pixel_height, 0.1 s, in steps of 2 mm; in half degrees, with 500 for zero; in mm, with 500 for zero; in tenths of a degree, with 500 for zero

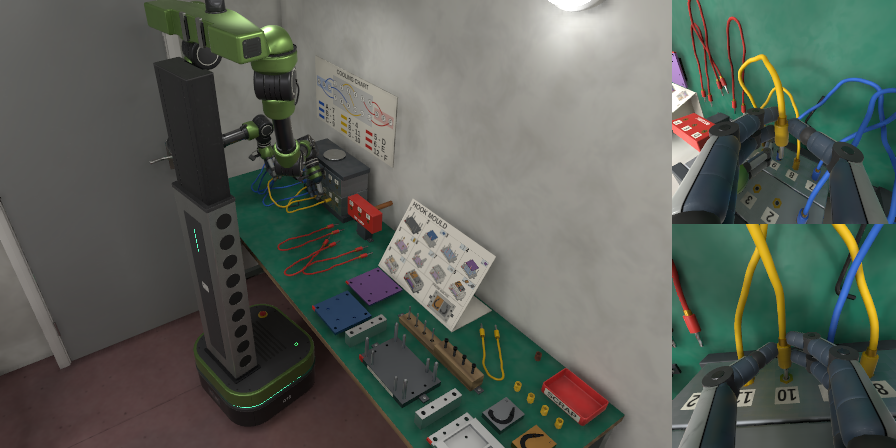R -97 1247 2001, 3 100 2, -54 0 84, 8, tips 0 -14 144, 12 10 146, -12 13 146. L -273 1154 2009, 32 88 -36, -47 48 74, 7, tips 0 11 144, 12 -12 147, -12 -14 147. Base. Camera 2150, 0 57 82, 100 1 0

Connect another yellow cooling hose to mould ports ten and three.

R315195451500500500492t500520490i500484492m500482492 L274176498500500500493t500480490i500519491m500519492 B500500500
